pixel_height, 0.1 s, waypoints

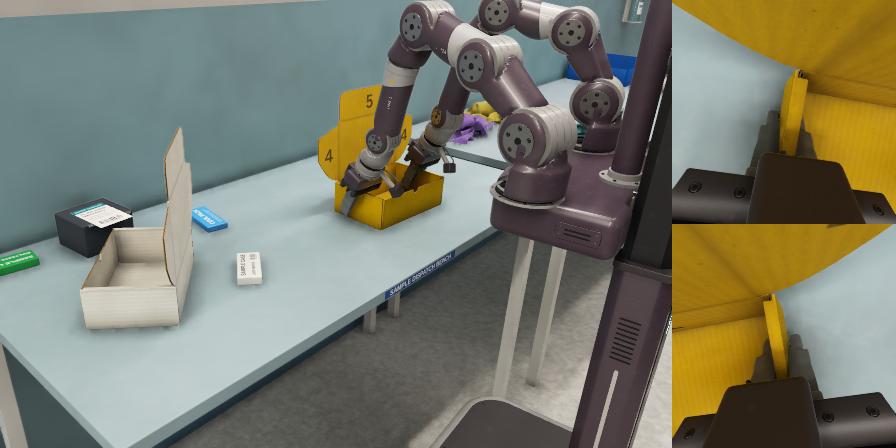R 215 563 1520, -32 89 34, 71 -1 70, 14. L 47 578 1356, -31 90 31, 71 0 71, 13. Base. Camera 601, 1 42 91, 100 -3 0

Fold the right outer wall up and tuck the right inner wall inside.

R407189011501501498495 L349209019502501502487 B500500500
